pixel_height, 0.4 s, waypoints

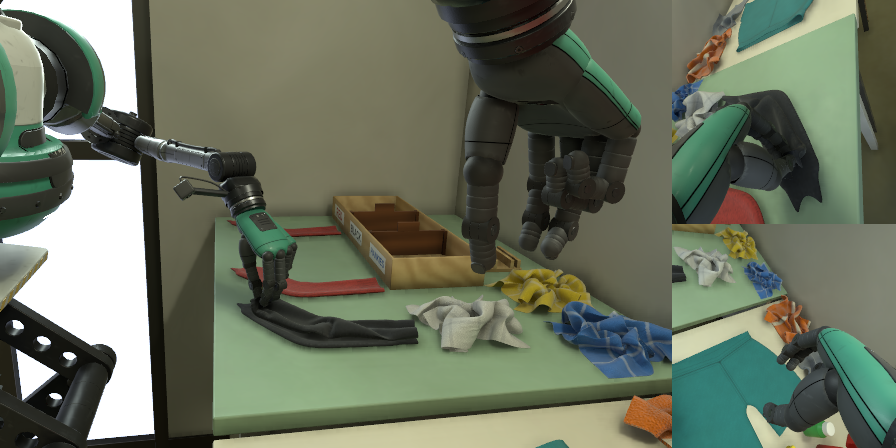R 122 99 339, -1 100 0, 78 0 63, 49, tips 15 15 125, 23 79 126, 6 79 126, -10 40 66, -22 39 59. L -107 345 812, -1 100 -1, -70 0 71, 0, tips 17 -44 122, 17 -57 125, 5 -53 124, -10 -43 56, -22 -41 51. Base. Camera 377, 1 26 97, 100 -4 0

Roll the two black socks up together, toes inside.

Rt500500500m500500500r500500500l500499499 L258298024t503472484i503520492m500513492r500501499l500500501 B500500500
